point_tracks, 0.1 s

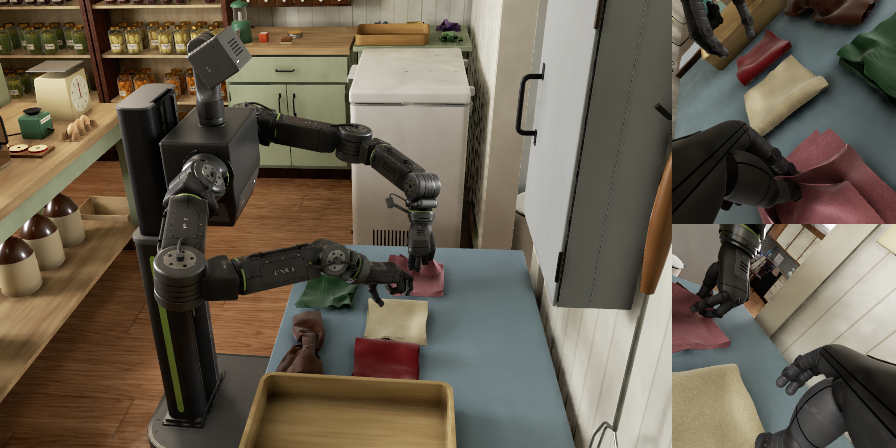R 123 156 1416, 32 79 53, 89 -44 11, 46, tips 12 10 104, 20 69 106, 5 69 105, -8 34 55, -18 33 49. L 194 105 1617, 4 76 65, 8 -65 75, 0, tips 13 -33 106, 21 -41 105, 5 -43 106, -8 -36 47, -18 -35 43. Base. Camera 1675, -3 -88 -47
0: (375.7, 252.8, 1.353)
1: (378.2, 301.7, 1.412)
2: (405.1, 287.9, 1.420)
3: (0.012, 0.010, 0.104)
4: (0.020, 0.069, 0.106)
5: (0.005, 0.069, 0.105)
6: (-0.008, 0.034, 0.055)
7: (-0.018, 0.033, 0.049)
10: (415.3, 229.0, 1.539)
11: (413.2, 262.4, 1.625)
12: (413.4, 268.1, 1.610)
13: (0.013, -0.033, 0.106)
14: (0.021, -0.041, 0.105)
15: (0.005, -0.043, 0.106)
16: (-0.008, -0.036, 0.047)
17: (-0.018, -0.035, 0.043)
base: (0.000, 0.000, 0.000)

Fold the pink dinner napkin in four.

0: (375.7, 252.8, 1.353)
1: (378.2, 301.7, 1.413)
2: (405.0, 287.9, 1.420)
3: (0.013, 0.009, 0.104)
5: (0.005, 0.070, 0.106)
10: (414.8, 232.1, 1.536)
11: (412.9, 264.1, 1.625)
12: (412.9, 270.0, 1.610)
13: (0.014, -0.049, 0.100)
14: (0.018, -0.034, 0.102)
15: (0.005, -0.036, 0.103)
16: (-0.009, -0.036, 0.047)
17: (-0.018, -0.034, 0.044)
